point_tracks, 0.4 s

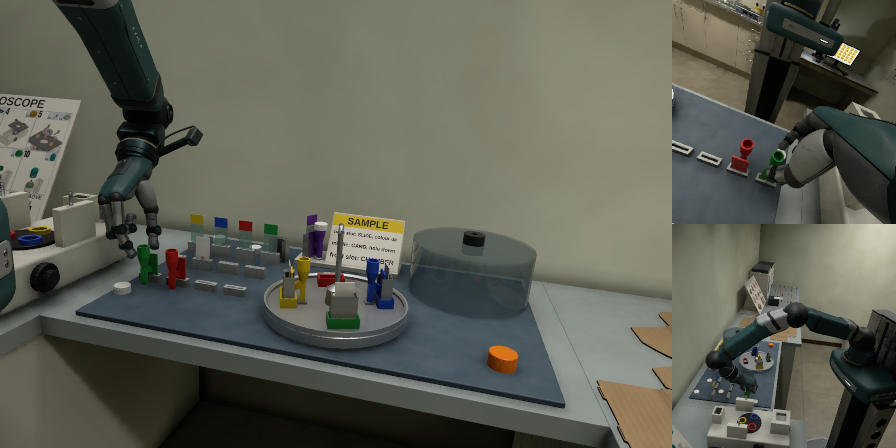R -296 32 735, 25 96 13, -38 22 -90, 17, tips 15 24 125, 15 69 126, 7 44 75. Base. Camera 313, 7 -96 -26
0: (116.8, 167.0, 0.719)
1: (149.6, 240.9, 0.751)
2: (131.5, 247.1, 0.718)
3: (0.015, 0.024, 0.125)
4: (0.015, 0.069, 0.126)
5: (0.007, 0.044, 0.075)
base: (0.000, 0.000, 0.000)

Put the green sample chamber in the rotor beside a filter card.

0: (116.8, 166.9, 0.719)
1: (147.0, 241.7, 0.746)
2: (134.3, 246.1, 0.723)
3: (0.015, 0.032, 0.125)
4: (0.016, 0.059, 0.126)
5: (0.006, 0.043, 0.074)
